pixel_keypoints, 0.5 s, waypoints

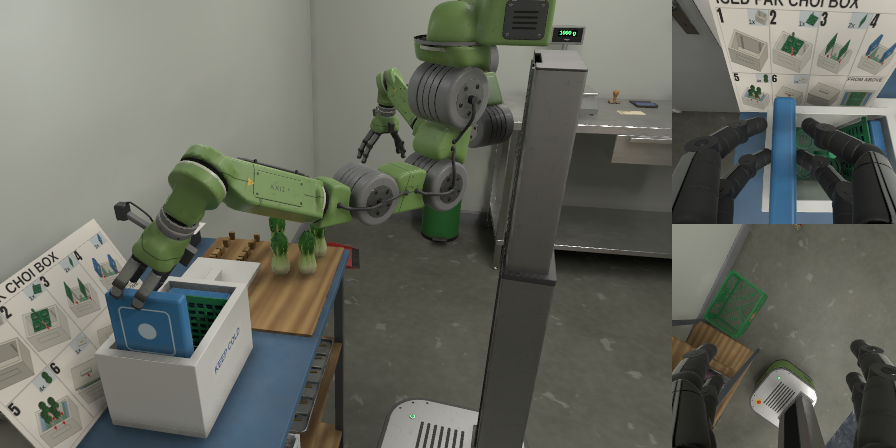R 156 -236 1797, -6 83 55, 93 -16 33, 126, tips 18 -74 147, 18 74 147, -18 74 147, -18 -74 147. L -328 109 868, -55 70 46, 19 -43 88, 33, tips 18 24 147, 18 -24 147, -18 -18 147, -18 19 147. Base. Camera 759, -1 -90 -44

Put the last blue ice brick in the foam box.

R548346500525399500563392500i500500500m500500500 L338585538318637537301668534t500500500i500500500m500515494r500484494 B500500500
